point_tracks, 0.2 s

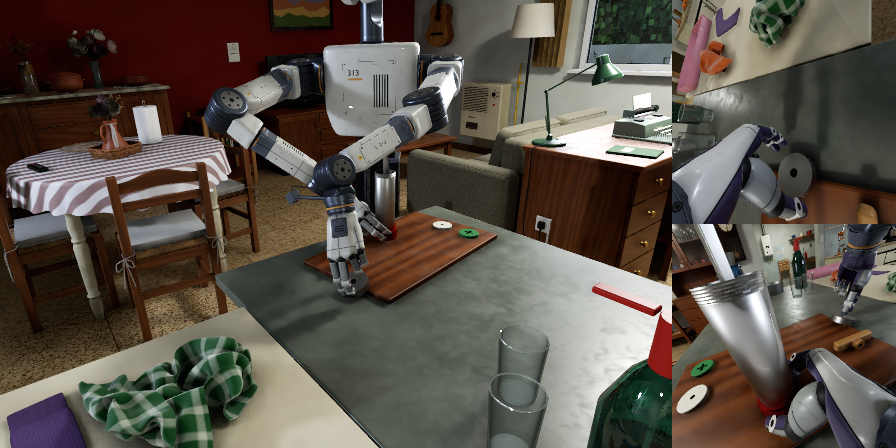R 128 15 1243, 77 57 29, 7 37 -93, 57, tips 15 11 124, 24 83 125, 6 82 126, -10 43 56, -22 41 51. L 31 108 982, 32 75 58, 12 -64 76, 82, tips 15 2 125, 24 -95 125, 6 -95 125, -10 -40 66, -22 -39 59. Base. Camera 519, -4 -93 -37
0: (348.3, 202.7, 1.209)
1: (379.3, 223.1, 1.279)
2: (384.0, 233.8, 1.208)
3: (0.015, 0.011, 0.124)
4: (0.024, 0.083, 0.125)
5: (0.006, 0.082, 0.126)
6: (-0.010, 0.043, 0.056)
7: (-0.022, 0.041, 0.051)
10: (331.4, 232.3, 0.913)
11: (351.5, 256.7, 1.021)
12: (346.8, 290.7, 0.944)
13: (0.015, 0.002, 0.125)
14: (0.024, -0.095, 0.125)
15: (0.006, -0.095, 0.125)
16: (-0.010, -0.040, 0.066)
17: (-0.022, -0.039, 0.059)
base: (0.000, 0.000, 0.000)

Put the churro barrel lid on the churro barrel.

0: (348.3, 202.7, 1.209)
1: (379.7, 224.1, 1.272)
2: (383.5, 232.7, 1.215)
3: (0.019, 0.055, 0.111)
4: (0.022, 0.059, 0.121)
5: (0.006, 0.061, 0.120)
6: (-0.010, 0.042, 0.056)
7: (-0.021, 0.041, 0.052)
10: (333.1, 236.5, 0.919)
11: (352.8, 261.0, 1.026)
12: (348.4, 293.7, 0.952)
13: (0.015, -0.005, 0.125)
14: (0.024, -0.092, 0.126)
15: (0.006, -0.093, 0.125)
17: (-0.021, -0.039, 0.059)
